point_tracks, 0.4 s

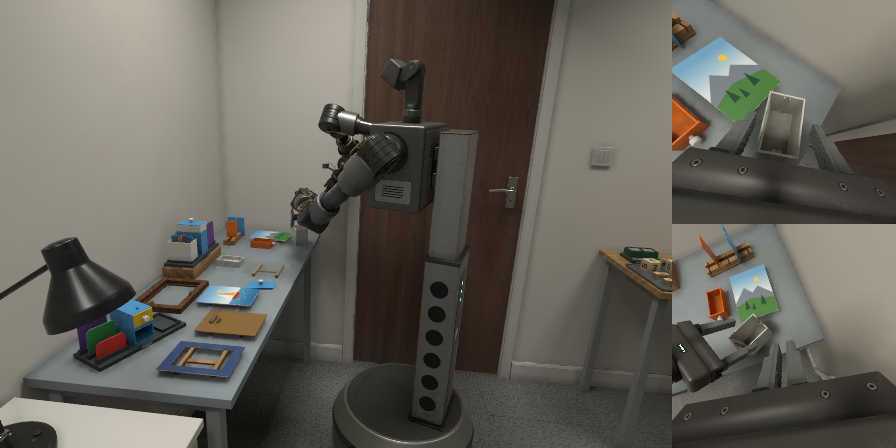R -68 -121 2037, -58 73 37, 27 -26 93, 8. L -164 1 1985, -23 52 82, 95 -6 30, 72. Base. Camera 1397, 3 -96 -28
0: (335.4, 178.5, 1.993)
1: (319.9, 198.3, 2.024)
2: (321.7, 197.2, 2.050)
10: (304.1, 209.1, 1.886)
11: (309.3, 222.6, 1.999)
12: (290.0, 223.8, 1.971)
base: (0.000, 0.000, 0.000)

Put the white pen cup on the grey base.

0: (335.3, 178.5, 1.993)
1: (319.9, 198.4, 2.023)
2: (321.7, 197.2, 2.050)
10: (303.0, 215.2, 1.909)
11: (308.2, 228.2, 2.021)
12: (289.1, 229.5, 1.994)
